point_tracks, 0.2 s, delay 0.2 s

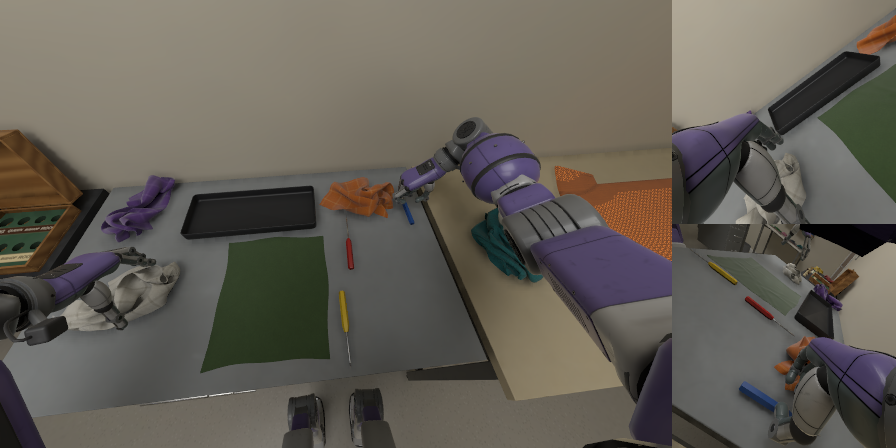R 215 -62 658, 0 57 82, -99 11 -7, 16, tips 17 25 107, 17 69 107, 6 43 74, -10 40 66. L -379 125 421, 0 57 82, 9 82 -57, 96, tips 15 12 123, 21 -106 124, 4 -106 125, -13 -107 122. Base. Head -5 55. Camera 1341, 0 -57 -82
0: (421.0, 170.5, 0.560)
1: (414.1, 201.2, 0.659)
2: (402.3, 202.4, 0.657)
3: (0.017, 0.025, 0.107)
4: (0.017, 0.069, 0.107)
5: (0.006, 0.043, 0.074)
6: (-0.010, 0.040, 0.066)
10: (72.6, 261.7, 0.323)
11: (119.5, 322.2, 0.388)
12: (146.0, 261.1, 0.455)
13: (0.015, 0.012, 0.123)
14: (0.021, -0.106, 0.124)
15: (0.004, -0.106, 0.125)
16: (-0.013, -0.107, 0.122)
base: (0.000, 0.000, 0.000)
head: (-0.086, 0.958)

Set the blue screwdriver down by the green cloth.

0: (418.6, 176.5, 0.578)
1: (412.2, 205.5, 0.677)
2: (400.7, 206.7, 0.675)
5: (0.006, 0.043, 0.075)
